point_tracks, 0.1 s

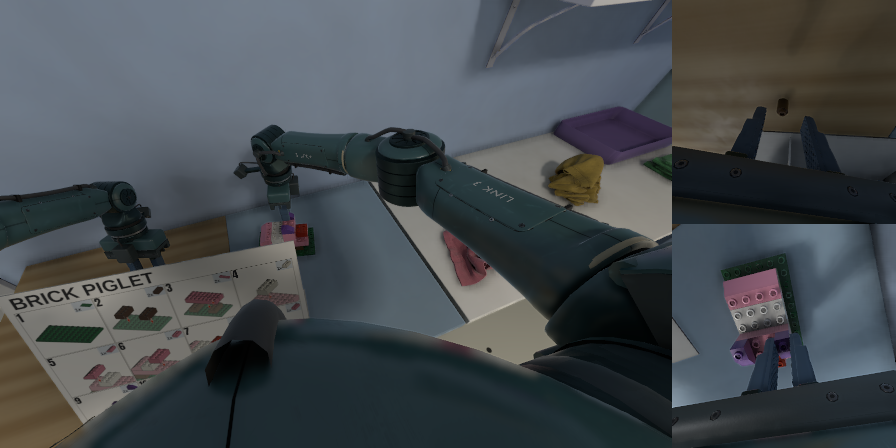R -134 -29 679, -1 64 77, -12 -76 63, 14. L -436 127 609, 3 86 51, 100 -3 1, 40. Base. Head -15 50. Camera 1365, 0 -64 -77
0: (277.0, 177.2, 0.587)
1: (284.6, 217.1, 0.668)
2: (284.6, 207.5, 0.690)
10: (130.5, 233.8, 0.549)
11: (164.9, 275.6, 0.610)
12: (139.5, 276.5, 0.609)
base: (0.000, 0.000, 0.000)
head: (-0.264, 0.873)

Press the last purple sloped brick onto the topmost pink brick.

0: (277.2, 177.8, 0.588)
1: (284.7, 219.0, 0.666)
2: (284.7, 206.7, 0.695)
10: (130.2, 237.1, 0.548)
11: (164.7, 278.7, 0.609)
12: (139.2, 279.6, 0.608)
head: (-0.261, 0.870)
